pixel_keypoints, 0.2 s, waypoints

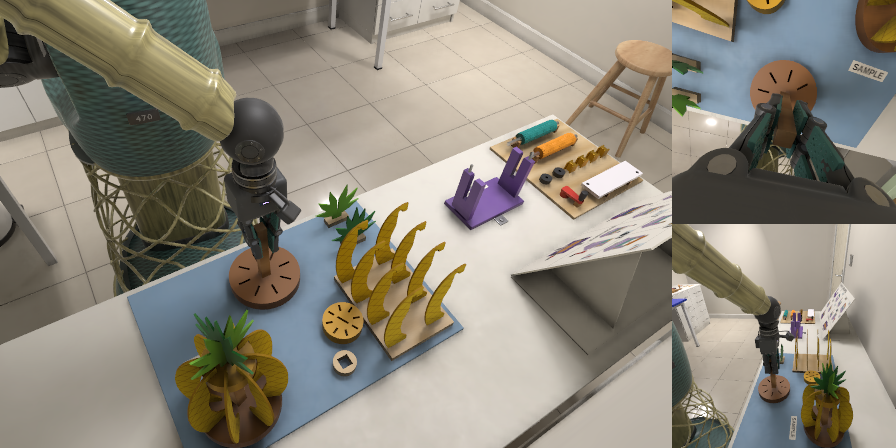R -128 26 795, -6 64 76, -85 36 -38, 17. Camera 760, 5 -64 -76

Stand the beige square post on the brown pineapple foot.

R420451504430520500420527508
